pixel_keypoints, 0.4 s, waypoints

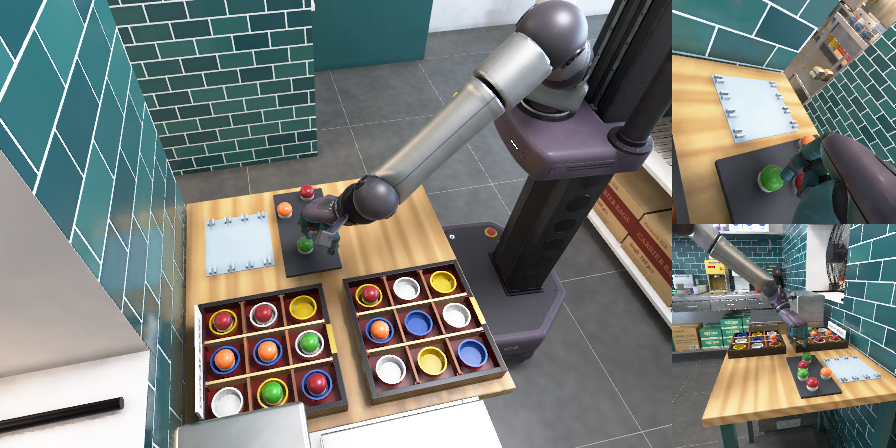R -35 37 945, -2 63 78, -77 -50 38, 30, tips 15 15 124, 15 77 125, 6 44 74, -10 40 66, -21 39 60. Base. Camera 831, 0 -64 -77

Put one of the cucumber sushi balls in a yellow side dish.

R466457536477523532459502534t500500500i500501500m500500500r500500500l500501500 B500500500
